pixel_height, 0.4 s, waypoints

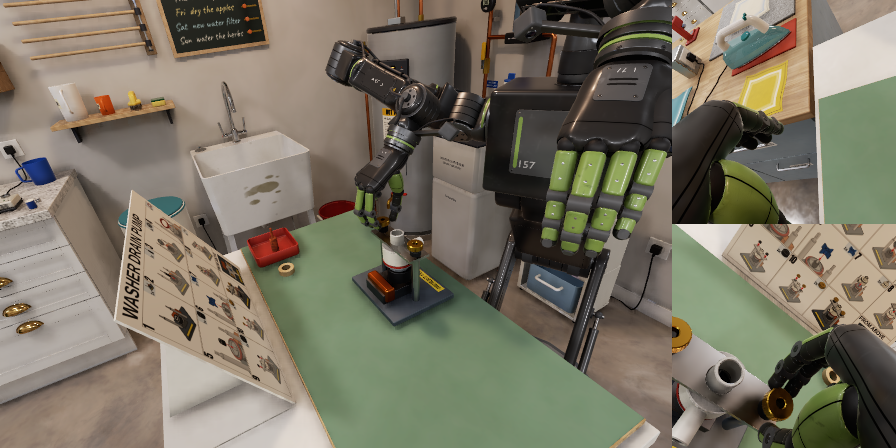R 52 340 603, 1 100 -1, -88 0 -47, 28, tips 15 24 124, 24 66 125, 6 68 125, -10 43 56, -22 42 51. L 221 192 317, 0 100 0, 65 0 76, 96, tips 15 12 123, 21 -106 124, 4 -106 125, -13 -107 122, -28 -104 102. Base. Camera 496, -6 49 87, 99 12 0

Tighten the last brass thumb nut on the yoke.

R381217158498411502500t500500500i500500500m500499500r500499500l500500500 L570209304 B500500500
